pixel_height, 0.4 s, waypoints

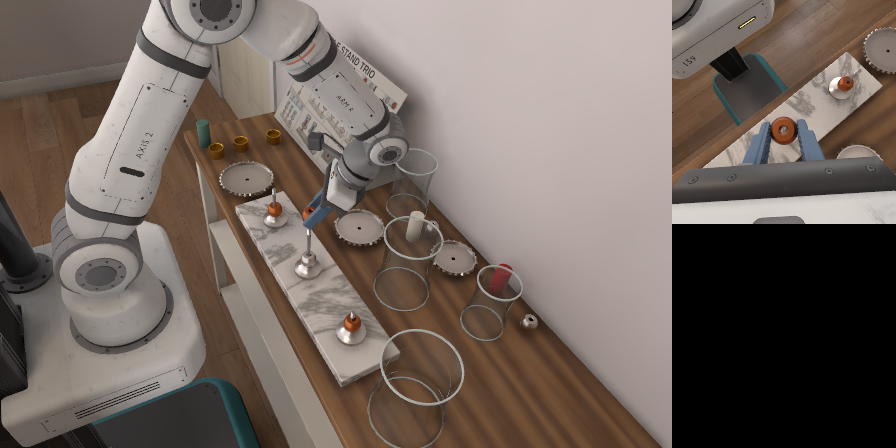R -7 671 704, -52 86 5, 10 0 100, 32. Base. Camera 865, 4 70 71, 100 -6 0

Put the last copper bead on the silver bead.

R309229149500500500498 B500500500
